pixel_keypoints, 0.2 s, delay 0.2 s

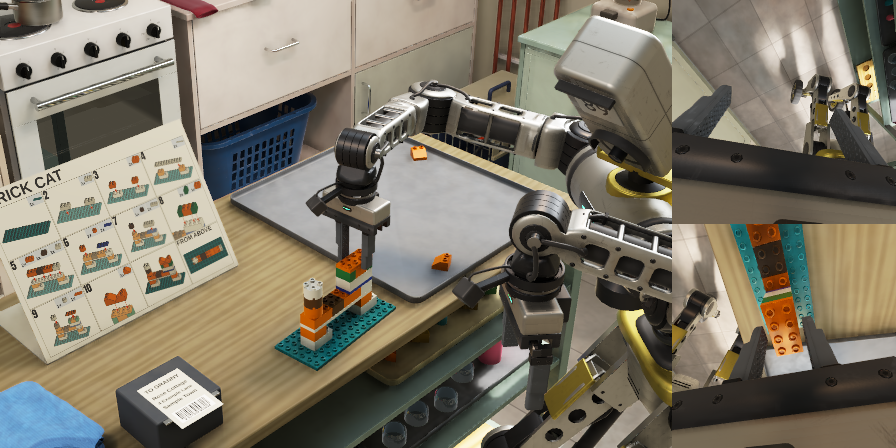R 33 56 1733, -1 85 52, -78 -33 53, 40. L 230 177 1237, 0 85 52, -9 -52 85, 110. Base. Camera 1081, 0 -85 -52

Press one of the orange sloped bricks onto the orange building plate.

R520436498533535497506517498 L693595500 B500500500
